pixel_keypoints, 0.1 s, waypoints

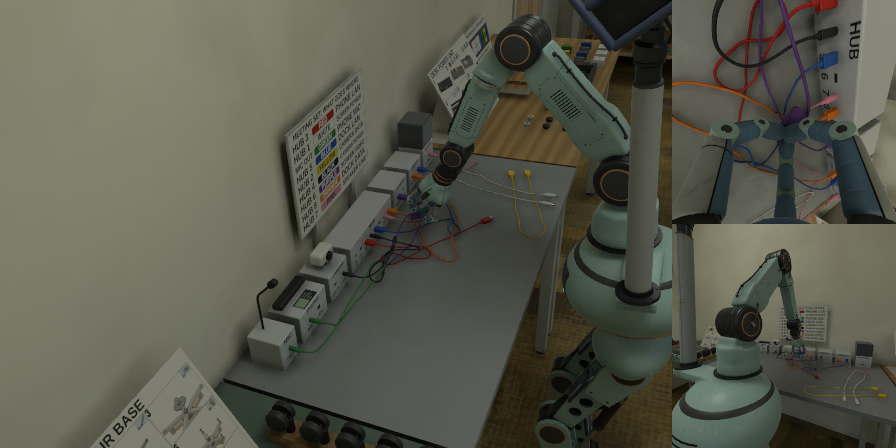R 244 -26 1969, -27 64 72, -29 -76 57, 0, tips 0 -7 133, 6 4 130, -7 7 134. Base. Camera 1977, -9 -83 -55

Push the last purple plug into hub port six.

R594449514576495511575483514t500516487i484491486m520485479 B500500500
